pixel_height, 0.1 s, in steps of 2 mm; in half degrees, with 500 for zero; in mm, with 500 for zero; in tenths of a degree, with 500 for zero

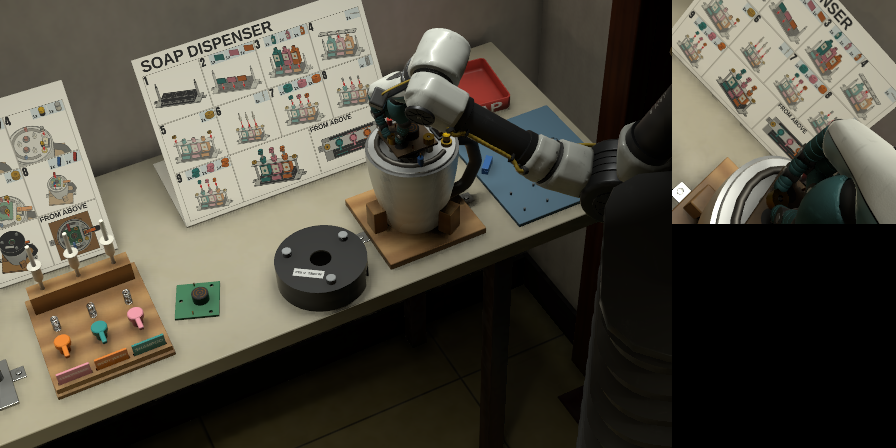R 3 1148 1367, 1 100 -1, -61 1 79, 2, tips 9 36 123, 16 60 124, 6 45 63, -10 43 56, -22 42 51. Base. Camera 2150, -5 70 71, 100 7 0

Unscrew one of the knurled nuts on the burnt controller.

R392134501499502500498t504517494i503483493m500500501r500500500l501500500 B500500500
